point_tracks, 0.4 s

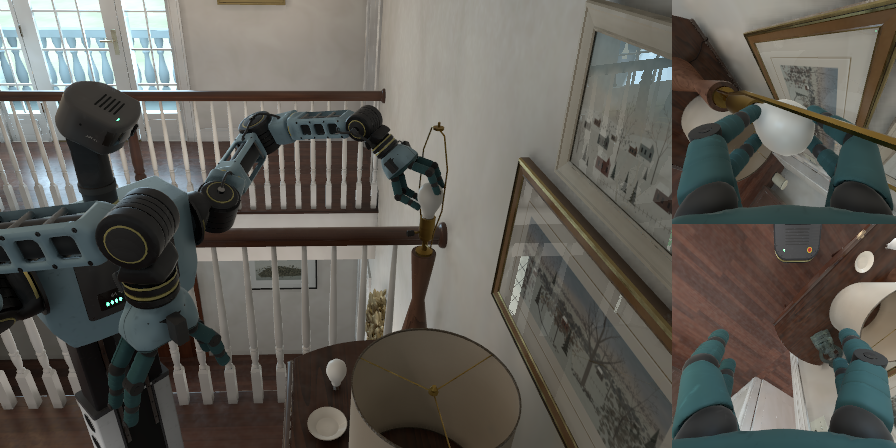R -209 194 647, -1 86 51, 68 -37 64, 112, tips 19 -66 131, 19 66 131, -19 66 131, -19 -66 131. L 214 -70 1187, 68 73 7, 61 -50 -62, 46, tips 18 31 131, 19 -31 131, -19 -32 131, -19 31 131. Camera 1973, 1 -86 -51
0: (154.7, 301.7, 0.586)
1: (121.4, 406.6, 0.605)
2: (213.6, 348.5, 0.689)
3: (0.019, -0.066, 0.131)
4: (0.019, 0.066, 0.131)
5: (-0.019, 0.066, 0.131)
6: (-0.019, -0.066, 0.131)
10: (392.4, 154.7, 1.178)
11: (437.2, 185.2, 1.167)
12: (416.9, 200.5, 1.207)
13: (0.018, 0.031, 0.131)
14: (0.019, -0.031, 0.131)
15: (-0.019, -0.032, 0.131)
16: (-0.019, 0.031, 0.131)

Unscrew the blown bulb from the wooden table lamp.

0: (154.0, 302.2, 0.585)
1: (120.9, 407.2, 0.604)
2: (213.2, 348.9, 0.688)
10: (392.9, 166.3, 1.120)
11: (434.0, 185.8, 1.177)
12: (419.8, 201.3, 1.188)
13: (0.018, 0.021, 0.129)
14: (0.019, -0.015, 0.127)
15: (-0.019, -0.017, 0.128)
16: (-0.019, 0.016, 0.127)
